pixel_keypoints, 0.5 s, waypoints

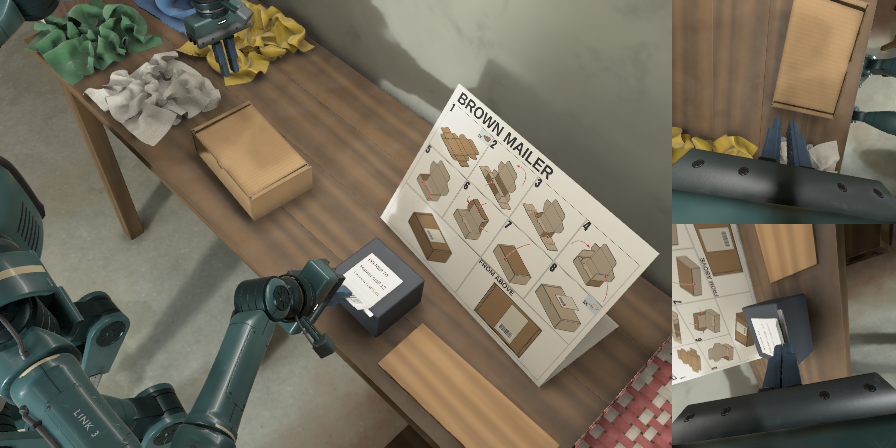R 9 113 1139, 53 4 85, -54 79 29, 0. L -206 -302 1369, 12 71 69, -81 48 -35, 9. Base. Camera 1094, 0 -58 -81

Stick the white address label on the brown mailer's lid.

R456570433508554436499572439 L377180499385270498400260500 B499500499
